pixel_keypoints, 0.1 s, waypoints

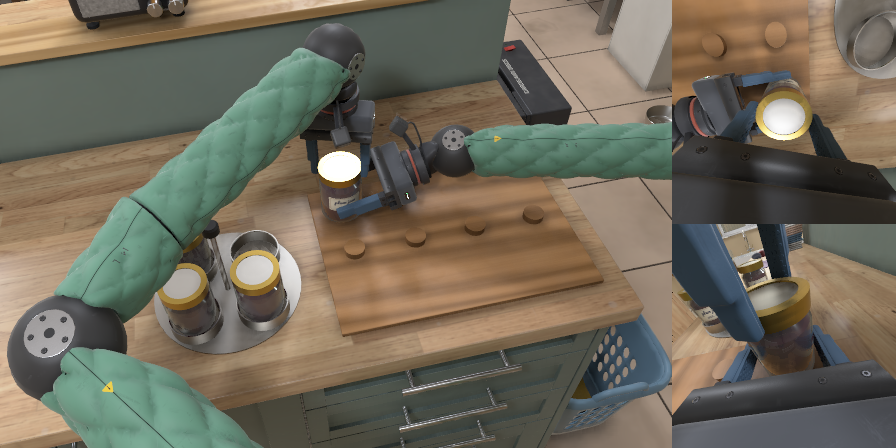R 6 -50 1061, -93 35 10, -20 -73 65, 72. L 6 -94 1012, 5 66 75, -99 -8 13, 71. Camera 811, -5 -66 -75

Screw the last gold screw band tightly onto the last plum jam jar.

R568418500507480503497431497 L499327503473411503533418502
